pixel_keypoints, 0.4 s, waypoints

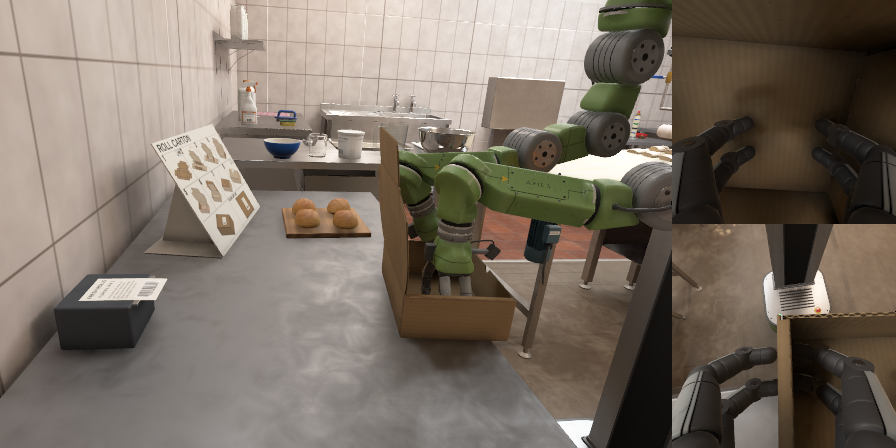R 263 96 993, 46 84 30, 2 33 -94, 12, tips 18 -14 128, 18 14 136, -18 15 137, -18 -9 127. L 203 164 818, -6 94 33, 7 33 -94, 66, tips 19 41 143, 18 -41 142, -18 -41 143, -18 41 143. Base. Camera 404, 5 -94 -33

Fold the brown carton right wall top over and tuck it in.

R590495499609557493612562504t500516492i500478476m500477476r500533483 L613547505612653499598614508t500501500i500493502m500501500r500499501 B500500500
